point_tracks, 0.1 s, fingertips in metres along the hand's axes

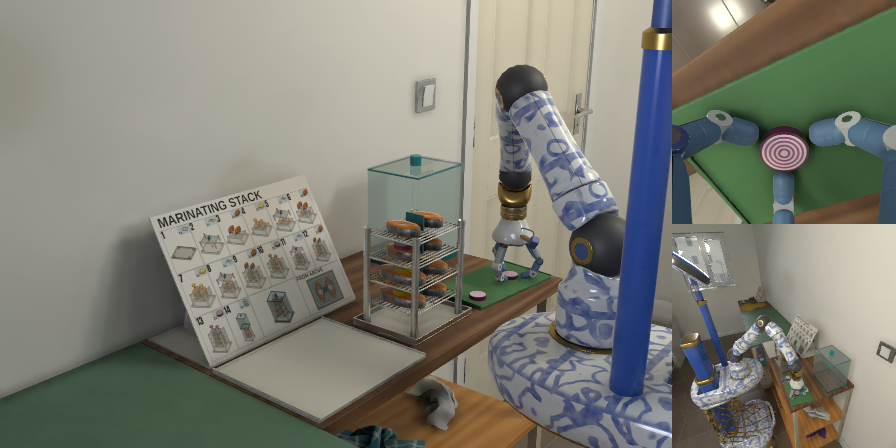R 409 126 1876, 2 96 30, -98 -4 19, 44, tips 0 -30 132, 26 15 132, -26 14 132. Base. Camera 704, -1 -95 -30
0: (511.7, 228.1, 1.840)
1: (523.1, 277.6, 1.869)
2: (495.2, 276.1, 1.882)
3 thumb: (0.000, -0.030, 0.132)
4 index: (0.026, 0.015, 0.132)
5 middle: (-0.026, 0.014, 0.132)
base: (0.000, 0.000, 0.000)

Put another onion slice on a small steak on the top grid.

0: (511.5, 228.6, 1.841)
1: (523.0, 278.0, 1.870)
2: (495.2, 276.5, 1.882)
3 thumb: (0.000, -0.031, 0.133)
4 index: (0.024, 0.014, 0.132)
5 middle: (-0.025, 0.014, 0.132)
